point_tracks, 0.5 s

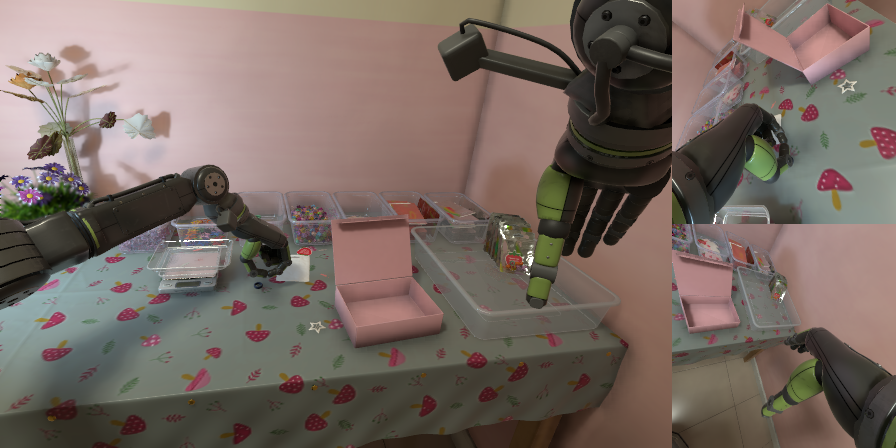R 193 36 344, -5 91 42, 56 -32 77, 96, tips 15 -12 123, 21 106 124, 4 106 125, -13 107 122, -28 104 102. L -135 106 748, -6 91 41, -91 12 -41, 0, tips 17 -39 107, 19 -52 108, 6 -43 74, -10 -40 66, -21 -39 60. Camera 1197, 5 -91 -42
0: (591.3, 129.1, 0.294)
1: (537.4, 291.4, 0.299)
2: (554.2, 240.0, 0.388)
3: (0.015, -0.012, 0.123)
4: (0.021, 0.106, 0.124)
5: (0.004, 0.106, 0.125)
6: (-0.013, 0.107, 0.122)
7: (-0.028, 0.104, 0.102)
10: (266.3, 221.0, 0.699)
11: (262.1, 277.2, 0.744)
12: (272.0, 275.4, 0.752)
13: (0.017, -0.039, 0.107)
14: (0.019, -0.052, 0.108)
15: (0.006, -0.043, 0.074)
16: (-0.010, -0.040, 0.066)
17: (-0.021, -0.039, 0.060)

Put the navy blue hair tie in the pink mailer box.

0: (591.7, 129.2, 0.294)
1: (537.6, 291.5, 0.299)
2: (554.3, 240.0, 0.388)
10: (260.4, 209.5, 0.704)
11: (252.0, 266.8, 0.745)
12: (271.1, 263.6, 0.761)
13: (0.017, -0.022, 0.107)
14: (0.016, -0.071, 0.107)
